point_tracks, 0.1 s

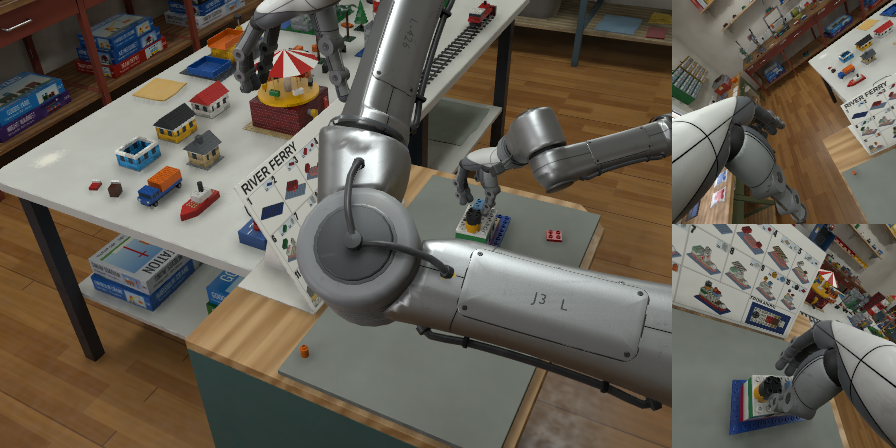R 280 -42 1359, 4 79 61, -57 -49 66, 34, tips 14 26 134, 26 76 135, 7 76 136, -11 44 70. L -42 -173 828, 6 80 60, 90 21 -37, 104, tips 9 10 133, 25 -112 135, 6 -113 135, -11 -113 131. Base. Camera 957, -6 -80 -60
0: (480.1, 150.9, 1.286)
1: (484.3, 208.3, 1.342)
2: (465.4, 195.9, 1.377)
3: (0.014, 0.026, 0.134)
4: (0.026, 0.076, 0.135)
5: (0.007, 0.076, 0.136)
6: (-0.011, 0.044, 0.070)
10: (290.3, -18.0, 0.756)
11: (346.7, 88.1, 0.805)
12: (256.9, 75.0, 0.851)
13: (0.009, 0.010, 0.133)
14: (0.025, -0.112, 0.135)
15: (0.006, -0.113, 0.135)
16: (-0.011, -0.113, 0.131)
base: (0.000, 0.000, 0.000)

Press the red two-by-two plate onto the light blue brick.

0: (480.3, 149.8, 1.285)
1: (484.6, 207.3, 1.341)
2: (465.6, 195.0, 1.376)
3: (0.015, 0.026, 0.135)
6: (-0.011, 0.043, 0.071)
10: (290.3, -17.9, 0.756)
11: (346.7, 88.2, 0.805)
12: (256.9, 75.1, 0.851)
